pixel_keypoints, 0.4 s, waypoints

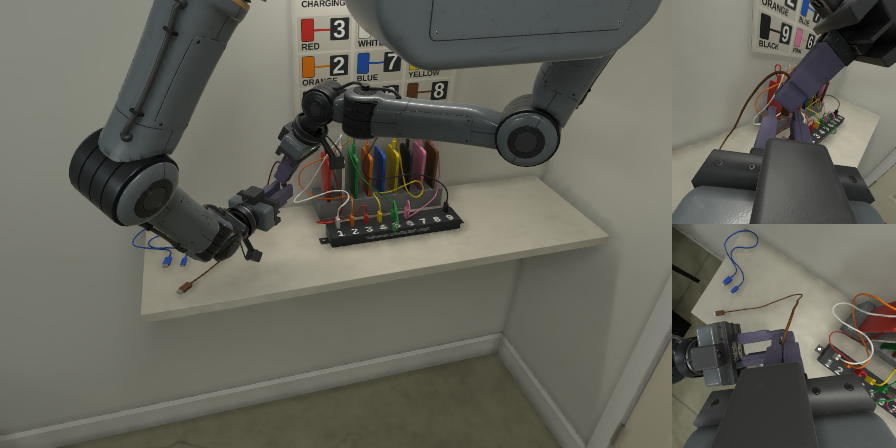R -112 -105 1091, -44 58 69, 49 -48 72, 6. L -117 -74 1104, 50 -48 72, 87 28 -41, 22. Base. Camera 1514, 1 -83 -56

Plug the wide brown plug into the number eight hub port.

R469367500445428502449423498 L389498466435473476419464477 B500500500
